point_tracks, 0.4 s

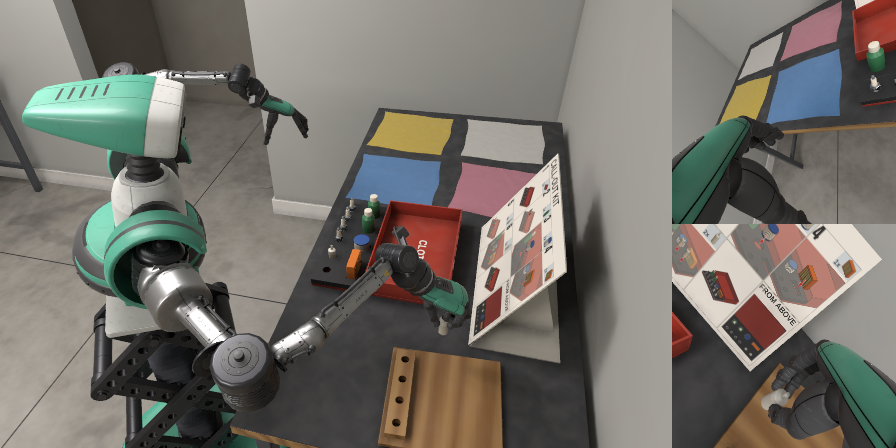R 223 198 1095, 5 78 62, 100 -5 -2, 12, tips 15 31 124, 24 59 125, 6 58 125, -10 43 56, -22 42 51. L -148 -256 1579, 5 78 62, -95 22 -20, 96, tips 15 12 123, 21 -106 124, 4 -106 125, -13 -107 122, -28 -104 102. Base. Camera 975, -5 -78 -63
0: (448.7, 277.9, 1.021)
1: (435.9, 320.2, 1.096)
2: (451.7, 319.4, 1.095)
3: (0.015, 0.031, 0.124)
4: (0.024, 0.059, 0.125)
5: (0.006, 0.058, 0.125)
6: (-0.010, 0.043, 0.056)
7: (-0.022, 0.042, 0.051)
10: (280.2, 98.7, 1.504)
11: (265.5, 140.0, 1.567)
12: (303.7, 132.6, 1.591)
13: (0.015, 0.012, 0.123)
14: (0.021, -0.106, 0.124)
15: (0.004, -0.106, 0.125)
16: (-0.013, -0.107, 0.122)
17: (-0.028, -0.104, 0.102)
base: (0.000, 0.000, 0.000)

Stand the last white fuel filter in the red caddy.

0: (406.1, 260.0, 1.060)
1: (399.0, 302.1, 1.134)
2: (408.2, 300.9, 1.136)
3: (0.016, 0.044, 0.120)
4: (0.023, 0.052, 0.123)
5: (0.006, 0.053, 0.123)
10: (280.1, 98.7, 1.504)
11: (265.4, 140.0, 1.567)
12: (303.6, 132.6, 1.591)
